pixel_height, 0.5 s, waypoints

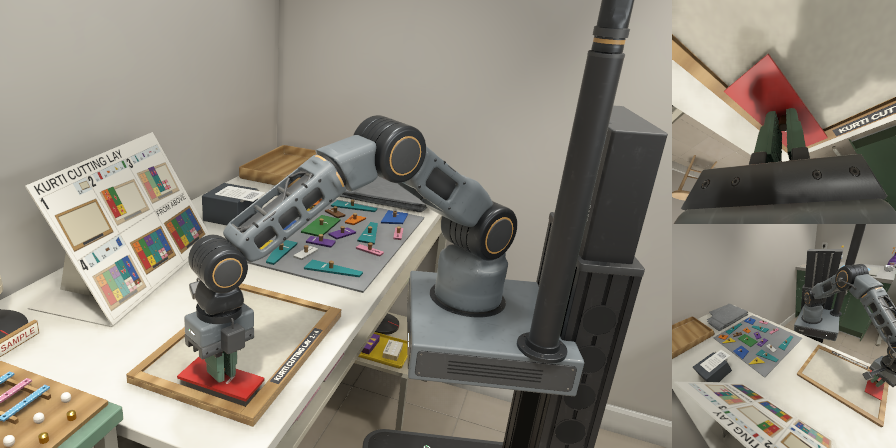R -155 603 804, 0 100 0, 74 0 67, 10. Base. Camera 651, 2 39 92, 100 -5 0

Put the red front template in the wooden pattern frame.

R220371041500500500490
